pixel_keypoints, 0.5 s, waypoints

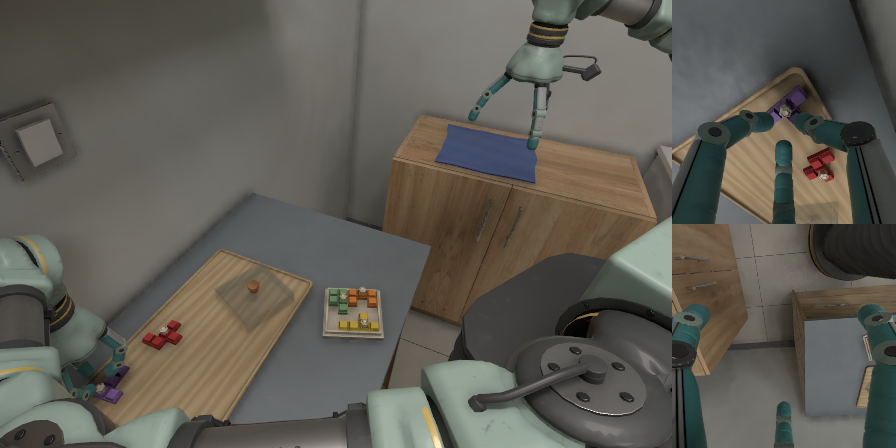R 358 -202 748, -3 77 64, -85 32 -42, 142, tips 0 -82 147, 71 41 147, -71 41 147. L -378 237 585, -2 77 64, -89 -31 34, 24, tips 0 20 146, 17 -10 146, -17 -10 146. Base. Camera 1453, 3 -77 -64

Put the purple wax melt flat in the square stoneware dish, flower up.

R699255500701337500649362500 L230676533254730528270747531t500500500i500500500m501501500 B500500500
